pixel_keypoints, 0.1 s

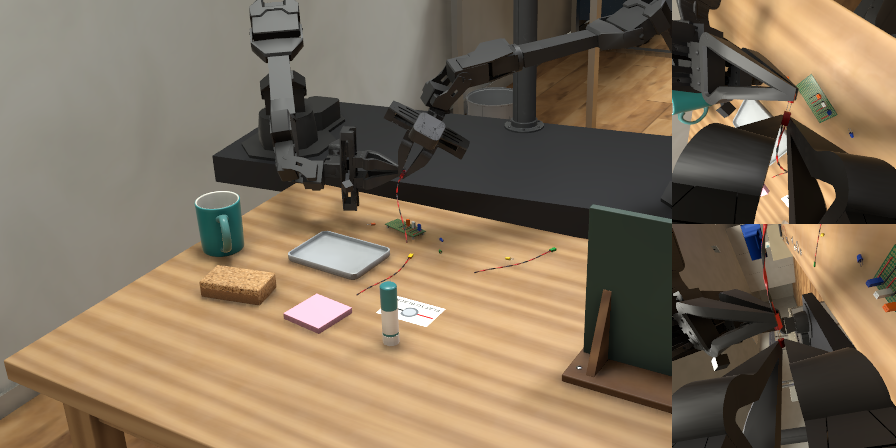R 113 -96 1768, 98 2 -18, 5 92 39, 4. L 118 -90 1733, -41 79 46, 88 48 -3, 6. Camera 791, -7 -90 -43

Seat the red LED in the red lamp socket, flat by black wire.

R496417500562412500562426499 L598336500572426500561418500
